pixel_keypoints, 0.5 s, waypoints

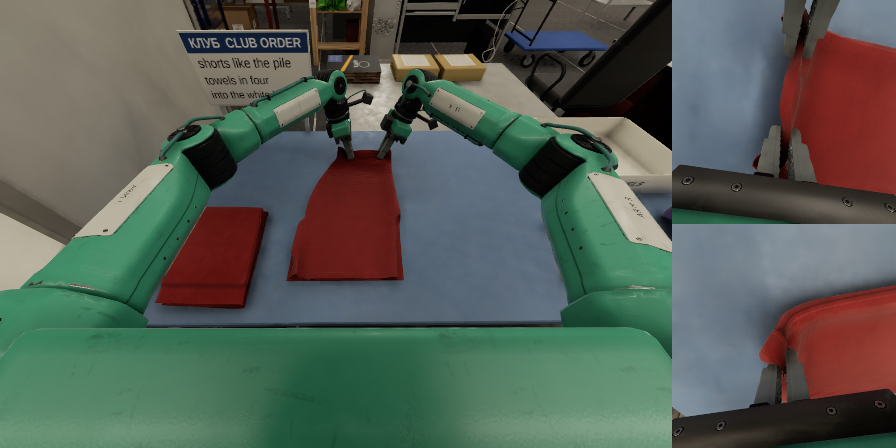R 147 -231 733, -35 62 70, 4 76 -65, 6. L 48 -231 734, 31 62 72, -3 76 -65, 9. Base. Head 0 55. Camera 526, 0 -57 -82

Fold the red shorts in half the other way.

R573328375548382396549387405 L502326374515386404514380396 B500500500
